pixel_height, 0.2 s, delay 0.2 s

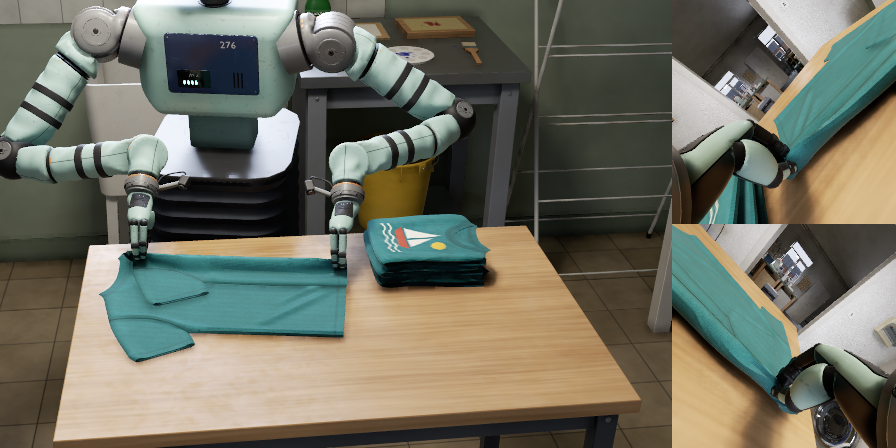R -351 913 1633, -2 97 -26, -4 -26 -96, 0, tips 14 37 102, 17 50 105, 6 49 106. L 21 914 1615, -1 97 -26, 4 26 97, 0, tips 14 -36 103, 17 -49 105, 4 -47 104. Base. Camera 941, 1 46 89, 100 -2 0

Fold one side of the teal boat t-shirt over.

R142253025500500500499t504529482i499475487m498487493 L337261025500500500500t504468480i499525486m500511494
